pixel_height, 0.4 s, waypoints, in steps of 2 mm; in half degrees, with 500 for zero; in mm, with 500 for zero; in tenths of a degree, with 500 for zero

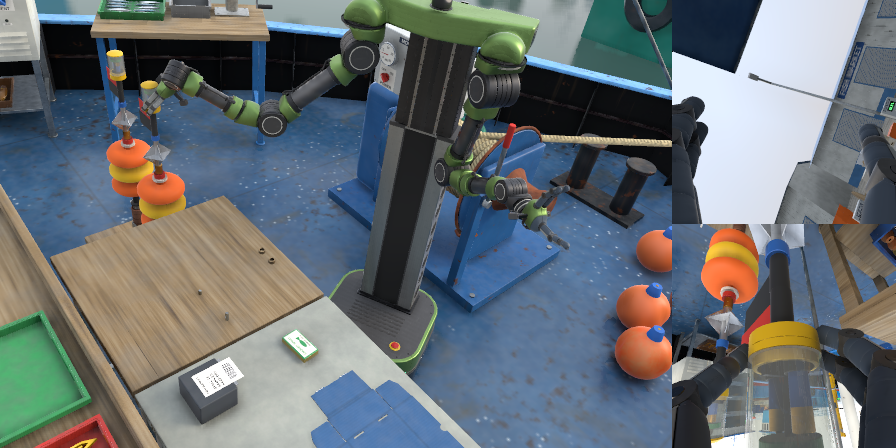R -552 1025 1855, -60 79 14, -24 0 -97, 49, tips 0 -33 145, 12 34 146, -12 33 146. L 686 880 1194, 25 -59 -77, 18 81 -56, 126, tips 0 75 145, 12 -74 147, -12 -74 147. Base. Camera 2178, 6 63 78, 100 -10 0

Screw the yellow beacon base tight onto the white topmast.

R151105577500505500504t500497500i500502500m500503500 L562216649500500500500 B500500500
